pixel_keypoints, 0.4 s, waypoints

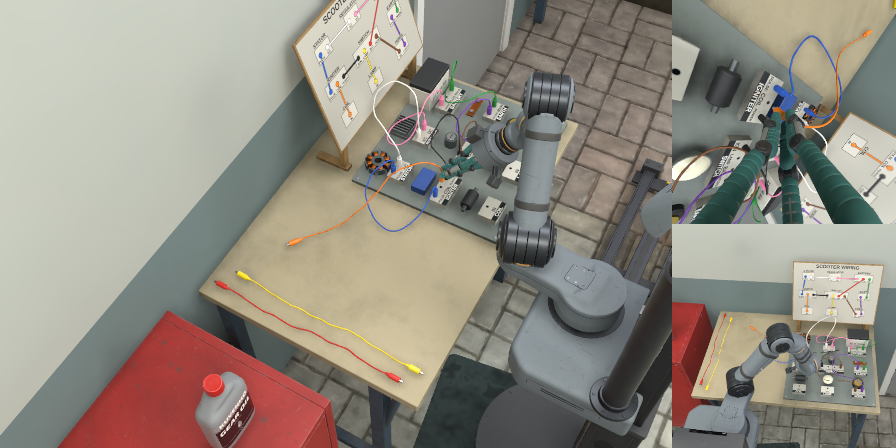R 277 -129 1992, -57 30 77, -63 45 -64, 9. Base. Camera 1653, -6 -57 -82

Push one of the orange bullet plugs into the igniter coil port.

R644404507611425505607430507 B500500500
